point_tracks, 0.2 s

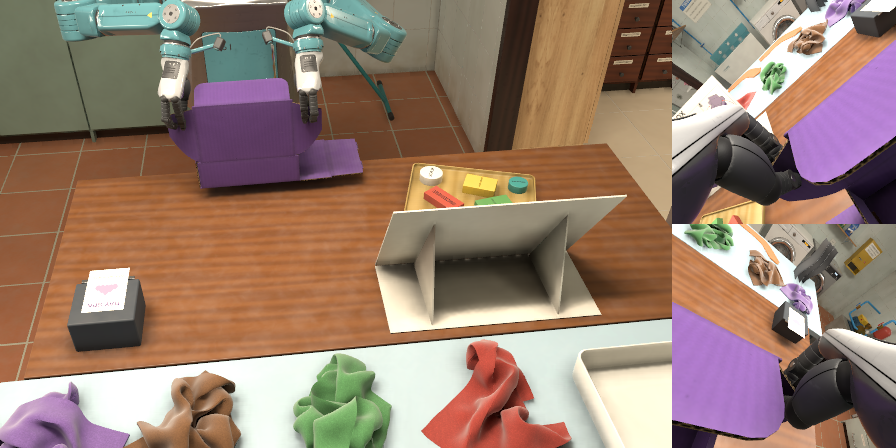R -340 -220 1550, 0 77 63, -21 62 -76, 0, tips 16 38 124, 22 49 125, 3 50 125. L -65 -238 1570, 0 78 63, -17 -62 77, 0, tips 15 -39 123, 20 -50 125, 4 -51 125. Base. Camera 1866, 0 -77 -63
0: (171.5, 72.3, 1.474)
1: (181.1, 119.9, 1.558)
2: (177.7, 124.6, 1.542)
3: (0.016, 0.038, 0.124)
4: (0.022, 0.049, 0.125)
5: (0.003, 0.050, 0.125)
10: (304.4, 65.8, 1.495)
11: (305.2, 113.2, 1.578)
12: (306.4, 117.8, 1.563)
13: (0.015, -0.039, 0.123)
14: (0.020, -0.050, 0.125)
15: (0.004, -0.051, 0.125)
base: (0.000, 0.000, 0.000)

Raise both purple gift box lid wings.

0: (172.4, 77.8, 1.482)
1: (181.9, 124.8, 1.566)
2: (178.4, 129.6, 1.550)
3: (0.019, 0.067, 0.109)
4: (0.019, 0.031, 0.116)
5: (0.004, 0.042, 0.121)
10: (304.4, 71.3, 1.503)
11: (305.1, 118.2, 1.586)
12: (306.4, 122.8, 1.571)
13: (0.018, -0.068, 0.109)
14: (0.019, -0.030, 0.114)
15: (0.005, -0.040, 0.120)
